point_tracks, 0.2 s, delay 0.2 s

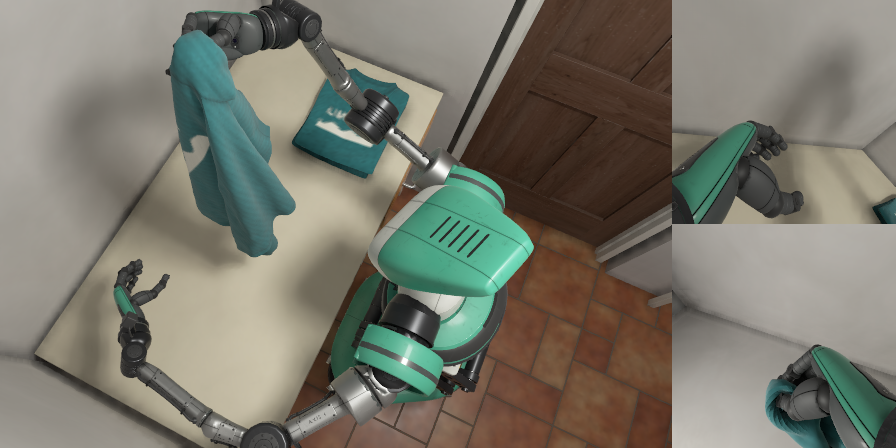R -195 -236 662, -16 67 -72, -98 -17 6, 0, tips 14 40 124, 22 51 126, 2 48 126, -12 46 121, -28 87 110. L -440 114 1158, 38 -60 70, 90 40 -15, 60, tips 15 -10 124, 21 -85 125, 4 -84 125, -13 -85 122, -28 -87 109. Base. Camera 2187, 2 -35 -93
0: (220.4, 16.9, 0.749)
1: (198.4, 50.3, 0.662)
2: (184.2, 48.1, 0.663)
3: (0.014, 0.040, 0.124)
4: (0.022, 0.051, 0.126)
5: (0.002, 0.048, 0.126)
6: (-0.012, 0.046, 0.121)
7: (-0.028, 0.087, 0.110)
10: (114.7, 307.5, 1.074)
11: (164.3, 278.0, 1.152)
12: (135.8, 264.1, 1.164)
13: (0.015, -0.010, 0.124)
14: (0.021, -0.085, 0.125)
15: (0.004, -0.084, 0.125)
16: (-0.013, -0.085, 0.122)
17: (-0.028, -0.087, 0.109)
base: (0.000, 0.000, 0.000)

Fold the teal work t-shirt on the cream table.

0: (220.5, 17.0, 0.749)
1: (198.5, 50.3, 0.661)
2: (184.2, 48.0, 0.662)
3: (0.020, 0.077, 0.104)
4: (0.019, 0.029, 0.115)
5: (0.006, 0.036, 0.118)
6: (-0.012, 0.047, 0.122)
7: (-0.027, 0.089, 0.109)
10: (114.7, 307.5, 1.074)
11: (164.2, 278.0, 1.152)
12: (135.9, 264.1, 1.164)
17: (-0.027, -0.086, 0.109)
